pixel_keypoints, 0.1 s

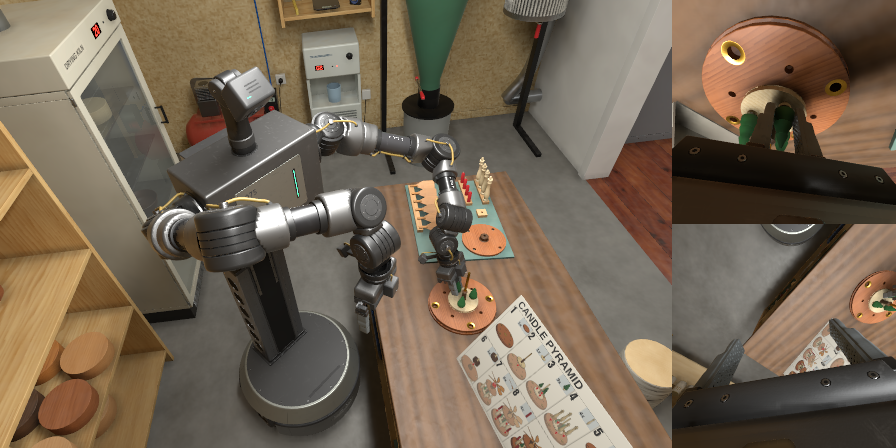R 90 183 936, 8 70 71, 48 -65 59, 110. L 397 212 1379, 34 78 52, 57 -61 55, 24. Base. Camera 1219, -8 -70 -71

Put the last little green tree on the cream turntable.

R538571500 L611552497620590492618596502 B500500500
